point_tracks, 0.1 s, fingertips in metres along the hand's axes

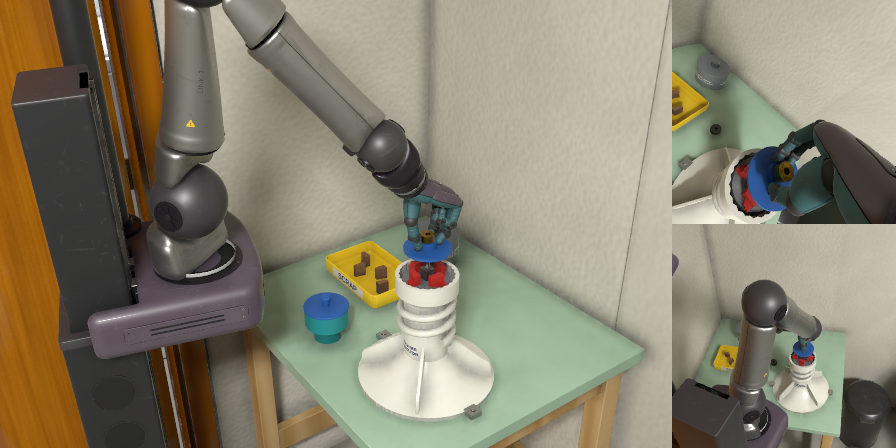R 154 25 1278, 4 88 48, 78 -33 53, 23, tips 15 26 124, 25 63 125, 6 64 125, -10 42 56, -22 42 51. Base. Camera 1577, -4 -87 -48
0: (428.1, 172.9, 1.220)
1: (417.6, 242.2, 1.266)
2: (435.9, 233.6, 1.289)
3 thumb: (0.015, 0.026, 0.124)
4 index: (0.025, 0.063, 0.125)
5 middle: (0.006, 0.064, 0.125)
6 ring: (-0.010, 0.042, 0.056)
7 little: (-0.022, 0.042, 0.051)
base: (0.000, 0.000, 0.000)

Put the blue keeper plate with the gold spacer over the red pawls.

0: (427.7, 183.6, 1.229)
1: (420.6, 250.4, 1.280)
2: (432.4, 244.8, 1.294)
3 thumb: (0.017, 0.044, 0.119)
4 index: (0.023, 0.054, 0.122)
5 middle: (0.006, 0.056, 0.122)
6 ring: (-0.011, 0.042, 0.057)
7 little: (-0.021, 0.042, 0.051)
